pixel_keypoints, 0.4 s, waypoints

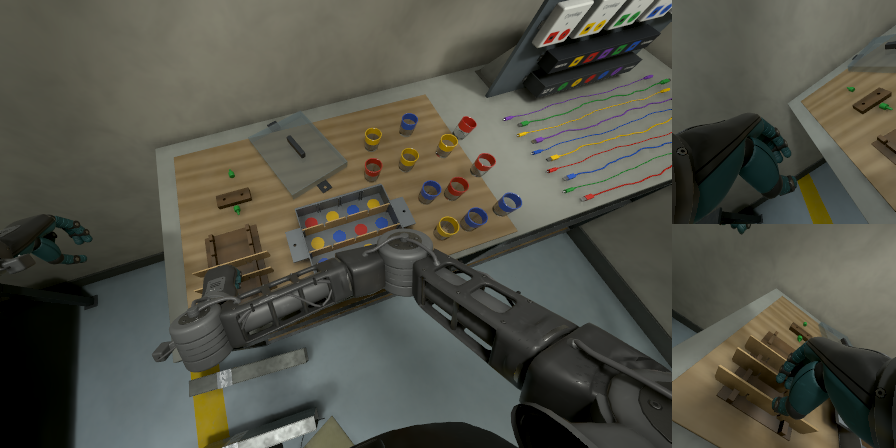R -245 159 594, 0 40 92, -32 -87 38, 20, tips 15 29 125, 24 64 125, 6 64 125, -10 40 66. L -525 50 520, 0 41 91, 33 86 -38, 27, tips 15 -26 124, 23 -68 125, 6 -68 125, -10 -40 66. Base. Camera 697, 0 -40 -91

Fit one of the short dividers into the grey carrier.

R375590523399613522396594515t500506500i500495500m500496500r500500500 L179501502246553500247518504t500500500i500500500m500500500r500500500
